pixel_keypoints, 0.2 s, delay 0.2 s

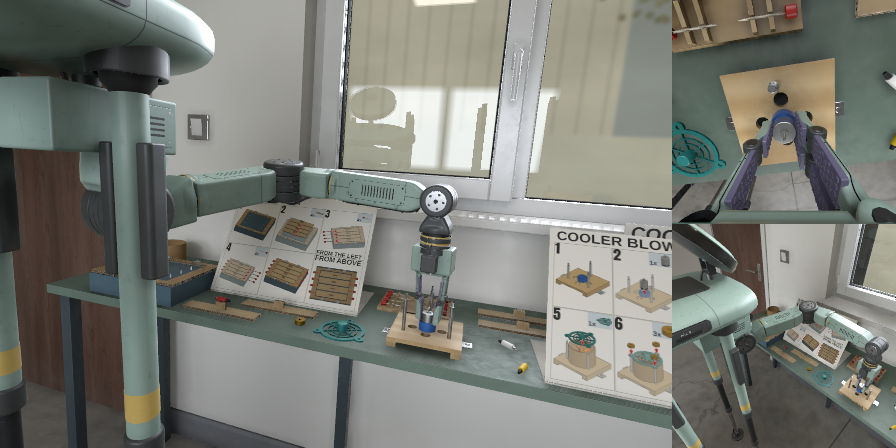R 202 192 874, -5 98 17, 89 12 -45, 27. Base. Camera 1114, 6 -99 -16

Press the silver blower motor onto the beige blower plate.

R596554501582631497599636503 B500500500
